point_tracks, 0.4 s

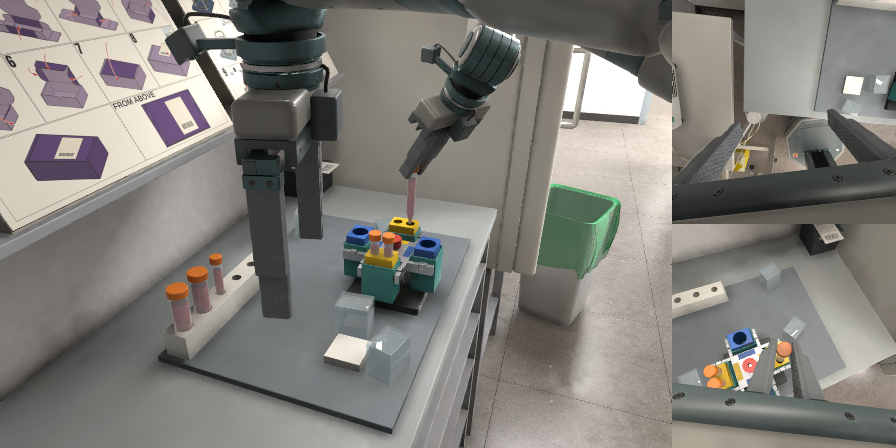R 141 -102 965, -31 55 77, 80 -28 52, 20. L -37 34 497, 3 89 45, 16 -45 88, 128. Base. Camera 1484, -2 -89 -45
0: (443.1, 121.1, 0.872)
1: (404.1, 169.6, 0.954)
2: (420.2, 164.5, 0.975)
10: (286.7, 136.4, 0.443)
11: (311.0, 224.2, 0.562)
12: (274.7, 305.6, 0.432)
base: (0.000, 0.000, 0.000)

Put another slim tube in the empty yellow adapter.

0: (441.6, 146.5, 0.892)
1: (404.0, 191.6, 0.975)
2: (418.3, 186.8, 0.994)
10: (286.8, 136.3, 0.444)
11: (311.0, 224.1, 0.563)
12: (274.8, 305.4, 0.433)
